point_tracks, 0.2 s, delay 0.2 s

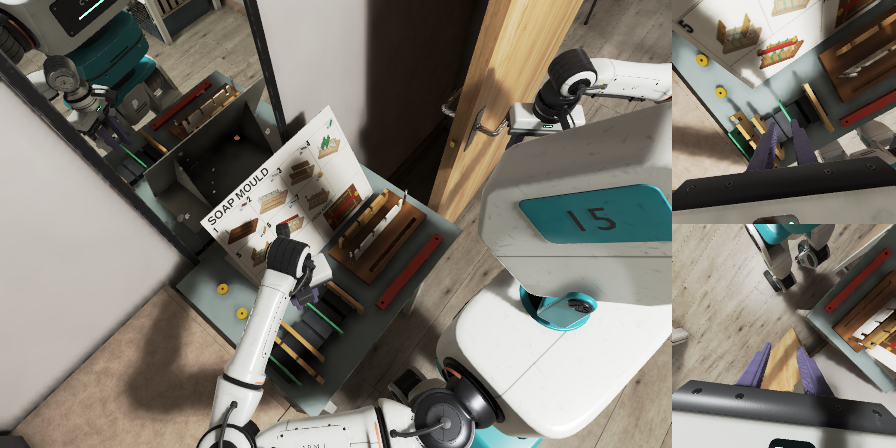R 418 -139 915, 5 46 89, -99 -7 10, 48. L -67 171 900, 5 45 89, 90 -40 15, 26. Base. Camera 1856, -5 -46 -89
0: (538.9, 126.6, 0.809)
1: (533.5, 162.9, 0.912)
2: (502.7, 161.2, 0.918)
10: (298.1, 282.3, 0.793)
11: (314.4, 294.7, 0.904)
12: (295.6, 303.6, 0.897)
base: (0.000, 0.000, 0.000)

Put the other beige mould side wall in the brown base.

0: (538.9, 126.7, 0.809)
1: (533.6, 162.9, 0.912)
2: (502.7, 161.2, 0.918)
10: (272.8, 328.5, 0.778)
11: (290.7, 332.5, 0.892)
12: (275.8, 348.5, 0.878)
